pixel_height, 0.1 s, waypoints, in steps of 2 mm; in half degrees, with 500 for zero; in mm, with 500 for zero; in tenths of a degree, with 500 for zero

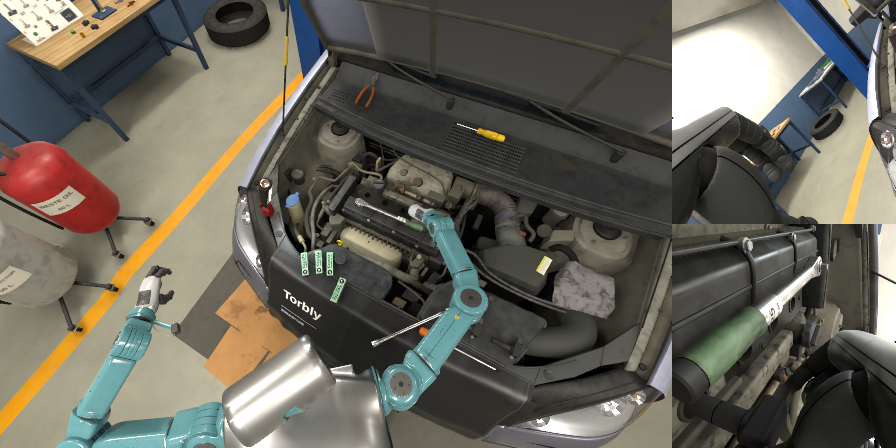R 279 1123 666, 41 67 62, -86 6 50, 37, tips 15 9 125, 15 77 125, 6 45 63. L -566 887 297, -9 87 49, 17 50 -85, 46, tips 15 -16 124, 21 -77 125, 4 -77 125. Base. Camera 2006, -6 88 48, 100 7 0

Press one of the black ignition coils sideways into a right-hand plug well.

R422208442499500500486t504535493i504470491m500500500 L167282560500500500499t500500500i499499500m500500500 B500500500
